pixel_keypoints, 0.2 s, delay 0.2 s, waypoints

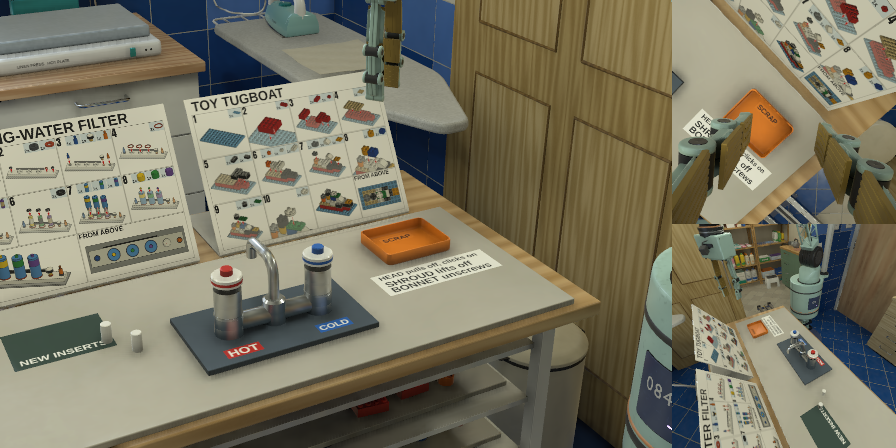R 87 -262 1812, 0 89 46, 40 -42 82, 70. Camera 886, 1 -90 -44

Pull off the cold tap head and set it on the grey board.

R539213479522320483552303475
